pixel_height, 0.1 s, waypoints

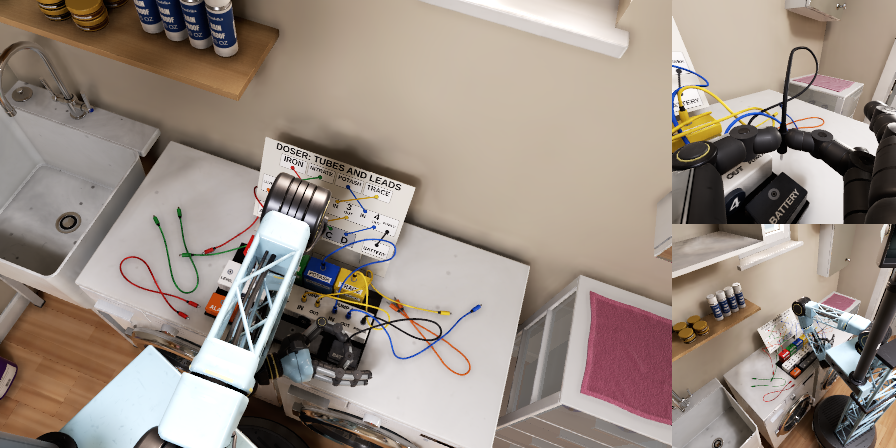R 91 1248 349, 94 7 33, 34 -1 -94, 3, tips 0 -15 158, 30 95 176, 0 11 160, -30 95 176. Base. Camera 1401, 4 88 48, 100 -5 0

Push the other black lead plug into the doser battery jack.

R344341143502494497497t500514491i500500500m500477484r500500500 B500500500
